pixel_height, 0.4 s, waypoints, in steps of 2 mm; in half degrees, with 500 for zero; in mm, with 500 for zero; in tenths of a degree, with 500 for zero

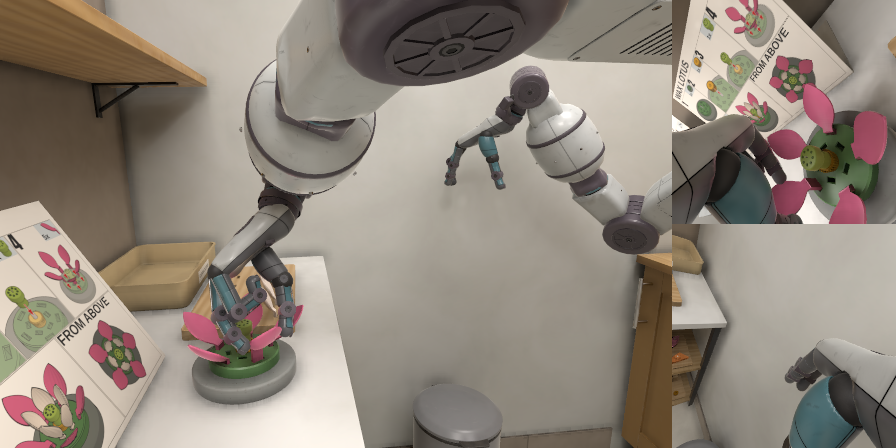R 353 129 1072, 0 100 0, -66 0 75, 119, tips 21 -14 152, 30 130 154, 6 130 155. L -106 261 519, 31 87 -39, 85 -7 52, 25, tips 22 -27 153, 22 -88 154, 9 -56 79. Base. Camera 1151, -1 21 98, 100 2 0

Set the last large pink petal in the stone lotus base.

R473180511500500500500t500500500 L262335442500500500484t500489498i501511498m500500500 B500500500
